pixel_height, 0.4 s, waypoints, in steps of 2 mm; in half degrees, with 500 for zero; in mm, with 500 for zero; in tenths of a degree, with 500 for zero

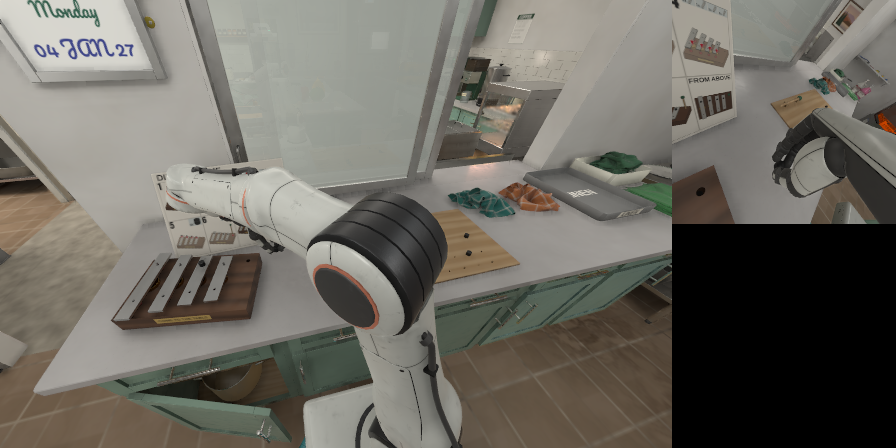R -185 484 484, 1 100 -1, 80 -1 60, 7, tips 21 52 176, 34 79 178, 9 80 177, -14 60 80, -31 60 72. Base. Camera 1563, 0 64 77, 100 0 0

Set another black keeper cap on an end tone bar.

R235250529500499501493t504513496i497489496m500495498r500500500l501499500
